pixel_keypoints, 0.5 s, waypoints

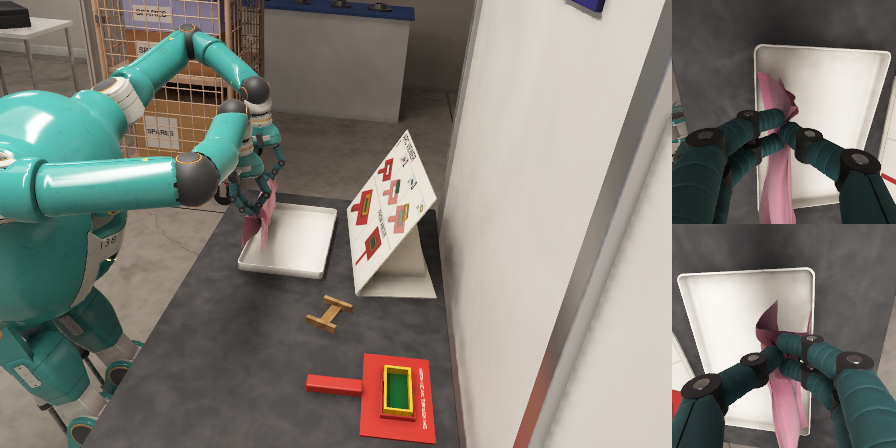R -202 -37 1310, 11 87 49, -99 4 14, 0, tips 0 -9 144, 12 3 145, -12 3 145. L -181 -133 1480, 10 87 48, 99 -3 -15, 0, tips 0 5 143, 12 -8 145, -12 -7 145. Base. Camera 773, 6 -87 -50

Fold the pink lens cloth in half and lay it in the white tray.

R407407500420474500412475500t500520489i500487493m500484492 L426364500437426500430426500t500491496i500507497m500509496 B500500500
